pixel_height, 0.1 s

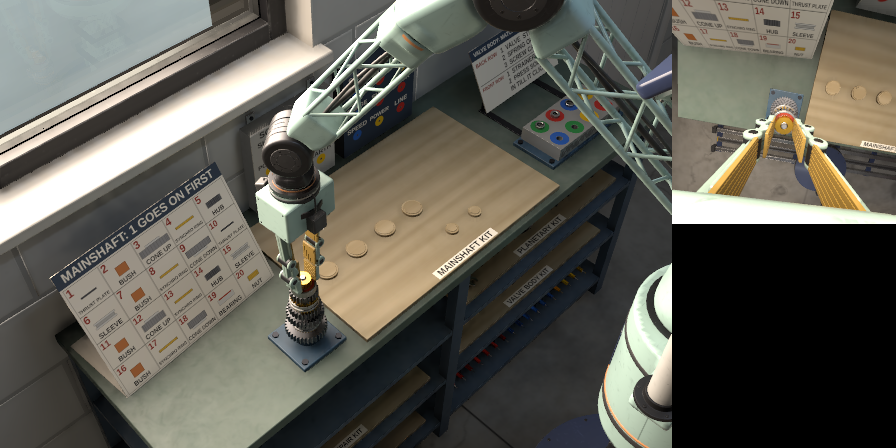R -90 1312 1074, 1 100 -1, 70 0 72, 35. Camera 1531, -1 74 68, 100 2 0

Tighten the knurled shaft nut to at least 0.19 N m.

R300273219501544501490
